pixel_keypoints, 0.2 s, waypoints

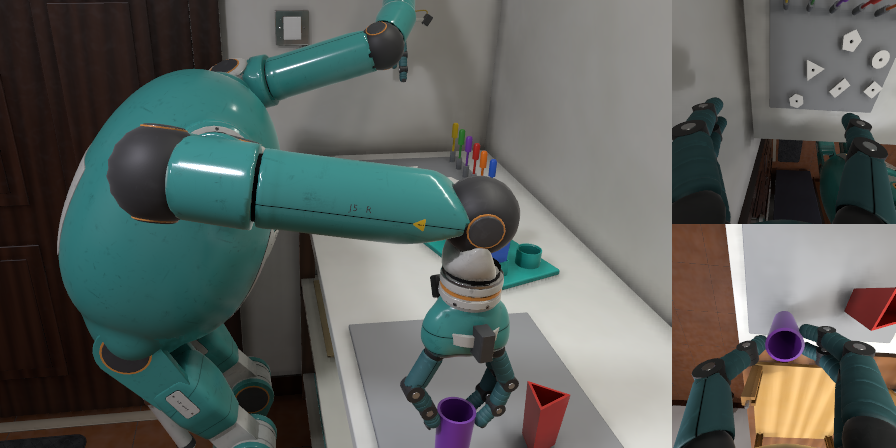R 129 202 667, -1 90 44, 97 -11 23, 34, tips 0 -26 145, 12 24 146, -12 25 146. L 149 -384 1533, -1 90 44, 14 44 -89, 126, tips 0 75 145, 12 -74 147, -12 -74 147. Base. Camera 1434, 1 -90 -44

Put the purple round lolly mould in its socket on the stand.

R639583537612724537644716532t500508498i500495499m500493498 L561193500
